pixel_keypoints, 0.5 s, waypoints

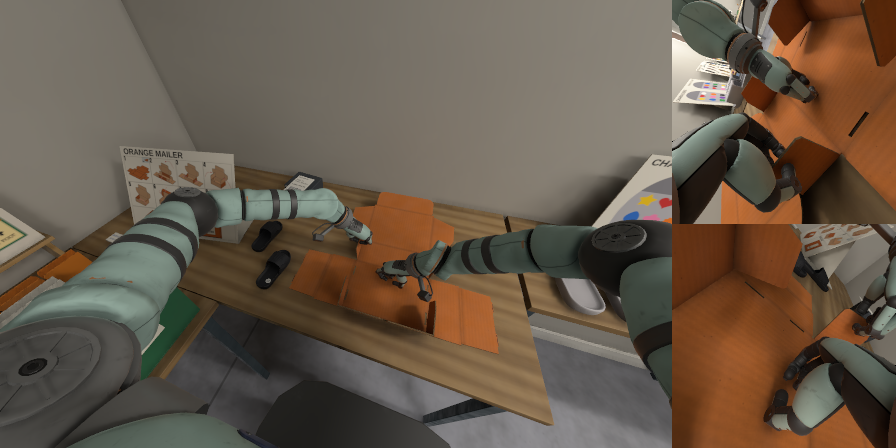R 162 177 675, 3 70 71, -83 -38 41, 6, tips 14 26 86, 15 53 87, 5 36 61. L 77 57 701, 12 44 89, -95 -22 24, 0, tips 14 -30 90, 16 -41 91, 5 -37 58. Base. Camera 1426, -2 -70 -71

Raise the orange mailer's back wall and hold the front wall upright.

R559556511558595506547586512t500494504i498505504m500500500 L516533451517533474527537470t502487494i502509494m500500497 B500500500
